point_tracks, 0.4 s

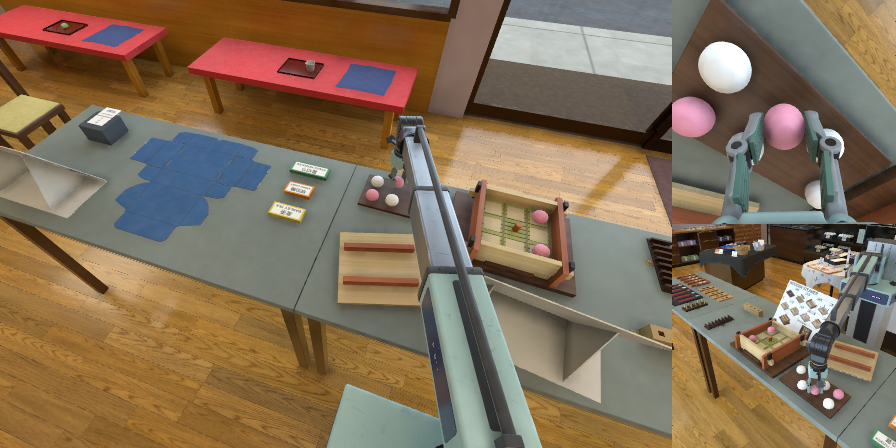R 224 -154 1168, 0 60 80, 91 -34 25, 39. Base. Camera 886, 0 -61 -79
0: (402.8, 154.3, 1.073)
1: (390.1, 182.6, 1.161)
2: (404.3, 177.6, 1.176)
base: (0.000, 0.000, 0.000)

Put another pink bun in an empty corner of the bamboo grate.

0: (426.5, 146.4, 0.979)
1: (410.9, 177.8, 1.067)
2: (425.7, 172.5, 1.082)
